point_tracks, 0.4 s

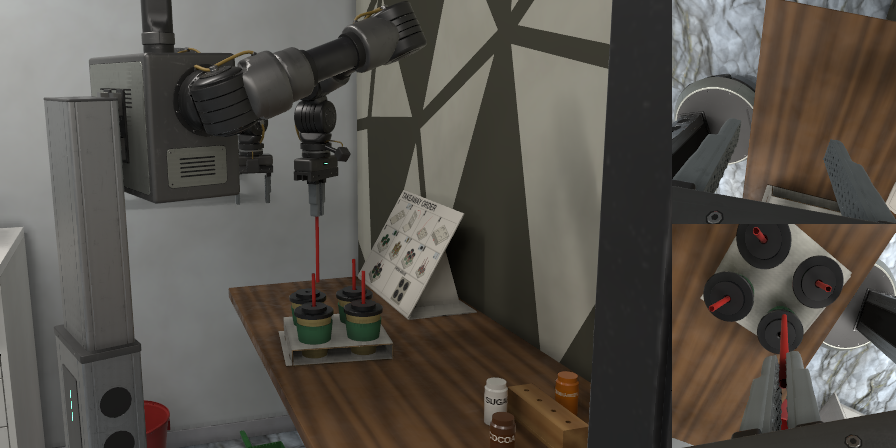R -42 -30 1681, 1 98 19, -54 17 -83, 6. L -226 -68 2036, 1 98 20, 98 -5 21, 70. Base. Camera 614, -1 -98 -20
0: (315.2, 156.1, 1.657)
1: (319.4, 208.6, 1.692)
2: (312.9, 210.4, 1.670)
10: (250.3, 154.1, 2.013)
11: (268.2, 197.4, 2.046)
12: (235.2, 198.9, 2.027)
base: (0.000, 0.000, 0.000)

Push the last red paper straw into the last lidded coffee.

0: (303.5, 160.4, 1.693)
1: (307.0, 211.8, 1.725)
2: (302.1, 213.3, 1.709)
10: (250.0, 154.1, 2.013)
11: (268.0, 197.3, 2.046)
12: (235.1, 199.0, 2.027)
